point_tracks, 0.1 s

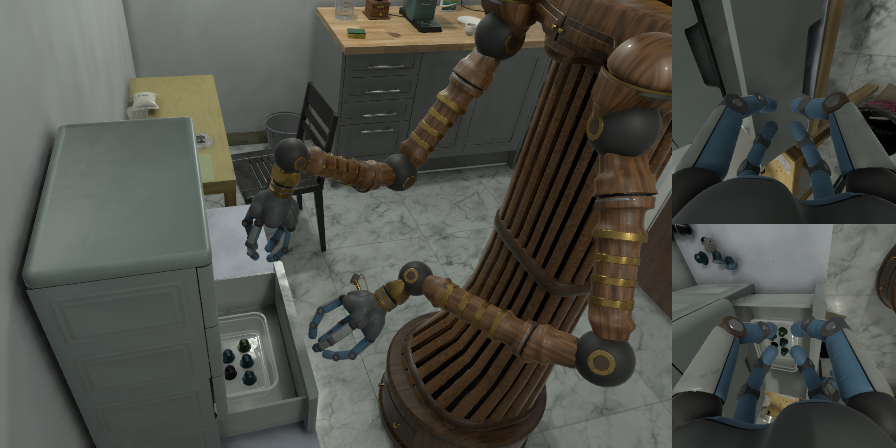R -191 68 1356, -31 81 50, 81 50 -31, 35, tips 0 -27 179, 27 0 178, 0 27 179, -27 0 179. L -35 292 1280, -79 58 21, 20 -8 98, 35, tips 0 27 179, 27 0 179, 0 -27 179, -27 0 179. Camera 1909, 7 -77 -64
0: (273.2, 211.5, 1.296)
1: (253.8, 243.8, 1.365)
2: (269.8, 254.7, 1.348)
3: (0.000, -0.027, 0.179)
4: (0.027, 0.000, 0.178)
5: (0.000, 0.027, 0.179)
6: (-0.027, 0.000, 0.179)
10: (359.7, 315.1, 1.255)
11: (323.4, 338.4, 1.307)
12: (318.3, 345.2, 1.253)
13: (0.000, 0.027, 0.179)
14: (0.027, 0.000, 0.179)
15: (0.000, -0.027, 0.179)
16: (-0.027, 0.000, 0.179)

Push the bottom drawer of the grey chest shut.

0: (273.4, 211.4, 1.296)
1: (253.9, 243.7, 1.365)
2: (270.0, 254.7, 1.348)
3: (0.000, -0.028, 0.179)
5: (0.000, 0.028, 0.178)
10: (358.3, 317.1, 1.257)
11: (322.2, 340.3, 1.310)
12: (317.0, 347.3, 1.256)
14: (0.028, 0.000, 0.179)
15: (0.000, -0.028, 0.179)
16: (-0.028, 0.000, 0.179)
